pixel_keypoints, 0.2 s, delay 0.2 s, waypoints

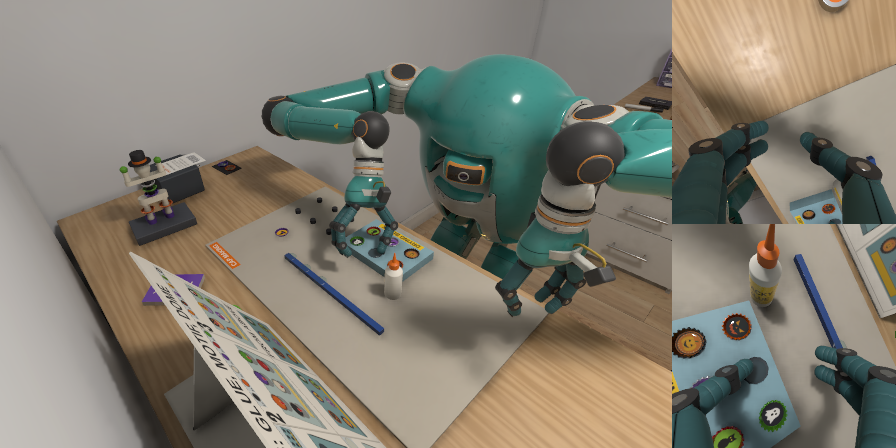R 55 51 788, -5 99 13, -91 1 -41, 65, tips 0 -41 141, 12 40 142, -12 40 142. L 283 114 566, 5 81 59, -97 19 -17, 34, tips 0 26 146, 12 -25 147, -12 -25 147. Base. Camera 557, -5 -81 -59

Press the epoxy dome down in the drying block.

R528454508543539511504543508t500498501i500501499m500501499 L716518501676622500710608501t500500500i500500500m500501500 B500500500
